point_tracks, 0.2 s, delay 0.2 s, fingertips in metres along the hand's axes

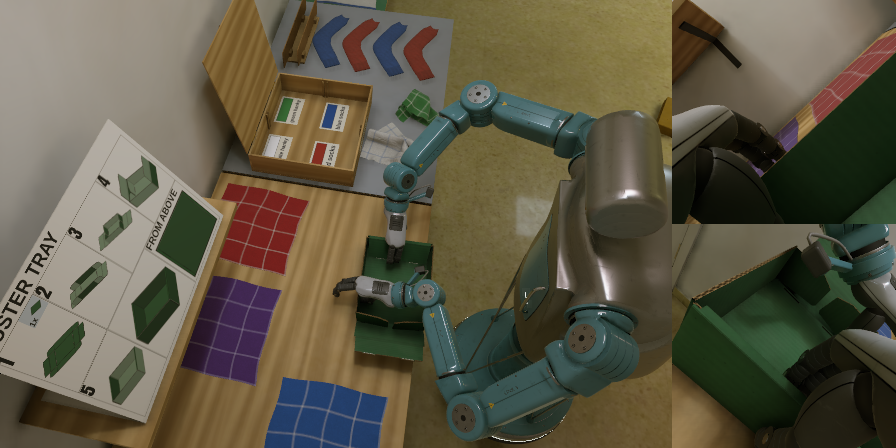R 164 71 1399, 0 52 86, -15 85 -51, 30, tips 16 31 124, 21 76 125, 4 76 125. L 41 188 1319, -49 37 79, 85 40 34, 61, tips 16 -10 121, 21 -86 125, 4 -86 125. Base. Camera 1256, 0 -52 -85
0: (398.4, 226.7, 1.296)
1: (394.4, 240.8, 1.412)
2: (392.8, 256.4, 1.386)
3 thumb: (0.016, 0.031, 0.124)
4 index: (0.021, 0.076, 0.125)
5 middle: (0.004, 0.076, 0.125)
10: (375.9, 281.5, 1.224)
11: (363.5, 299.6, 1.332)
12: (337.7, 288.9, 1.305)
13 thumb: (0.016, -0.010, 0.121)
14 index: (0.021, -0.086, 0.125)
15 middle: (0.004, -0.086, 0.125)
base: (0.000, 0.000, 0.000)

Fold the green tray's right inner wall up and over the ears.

0: (397.5, 231.2, 1.292)
1: (393.8, 243.6, 1.408)
2: (392.5, 255.3, 1.392)
3 thumb: (0.015, 0.041, 0.121)
4 index: (0.021, 0.077, 0.125)
10: (376.2, 283.2, 1.233)
11: (366.6, 302.4, 1.344)
12: (335.6, 289.5, 1.311)
13 thumb: (0.018, 0.007, 0.121)
